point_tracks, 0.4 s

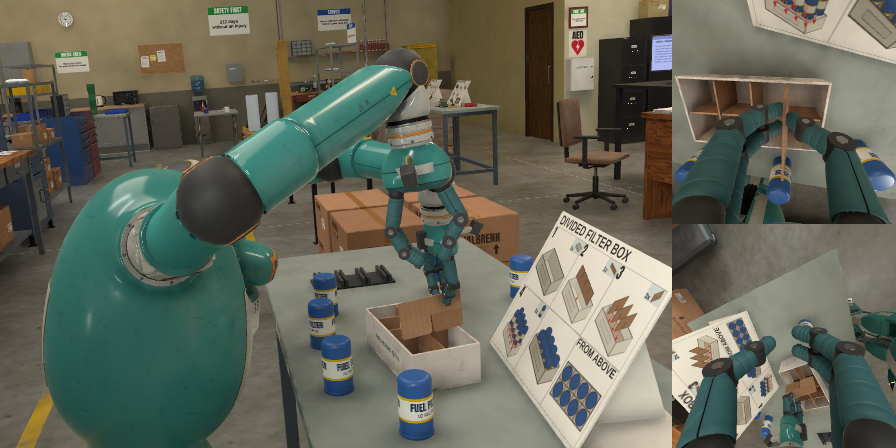R 126 38 925, 19 96 18, -97 15 21, 17, tips 0 -18 145, 12 16 146, -12 16 146. L 199 131 1262, 13 94 32, 26 28 -92, 0, tips 0 9 145, 12 -6 146, -12 -6 146. Base. Camera 576, -7 -97 -23
0: (414.1, 163.6, 0.904)
1: (443.1, 249.5, 0.922)
2: (415.7, 253.4, 0.929)
3: (0.000, -0.018, 0.145)
4: (0.012, 0.016, 0.146)
5: (-0.012, 0.016, 0.146)
10: (438.6, 233.3, 1.223)
11: (446.0, 296.6, 1.252)
12: (441.6, 292.5, 1.271)
13: (0.000, 0.009, 0.145)
14: (0.012, -0.006, 0.146)
15: (-0.012, -0.006, 0.146)
base: (0.000, 0.000, 0.000)

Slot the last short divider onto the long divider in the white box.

0: (414.1, 163.8, 0.904)
1: (443.4, 249.5, 0.922)
2: (415.5, 253.6, 0.929)
4: (0.012, 0.017, 0.146)
10: (439.9, 243.1, 1.226)
11: (446.1, 306.3, 1.256)
12: (441.7, 301.9, 1.274)
13: (0.000, -0.004, 0.138)
14: (0.012, 0.003, 0.142)
15: (-0.012, 0.004, 0.141)
